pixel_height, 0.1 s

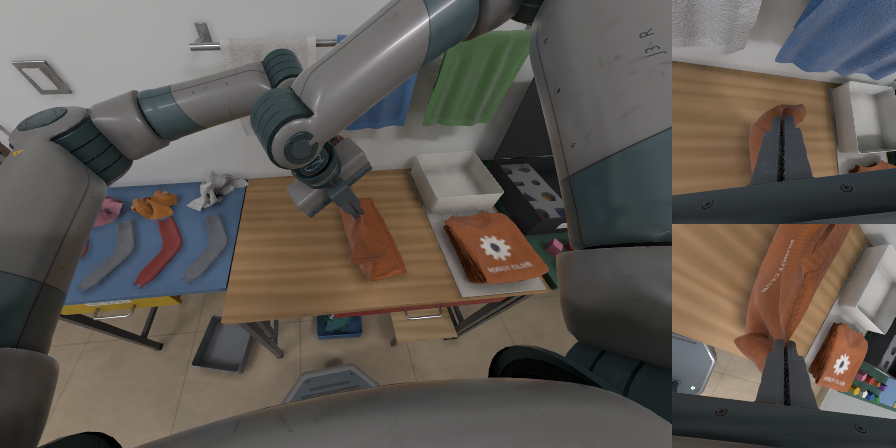R 42 379 330, 38 88 28, 78 -47 42, 3. L -5 380 596, 33 79 52, 87 -47 16, 3. Base. Camera 690, 0 79 61, 100 0 0

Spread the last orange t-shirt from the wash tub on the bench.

R354210311500500500497 L332138310500500500499 B500501500
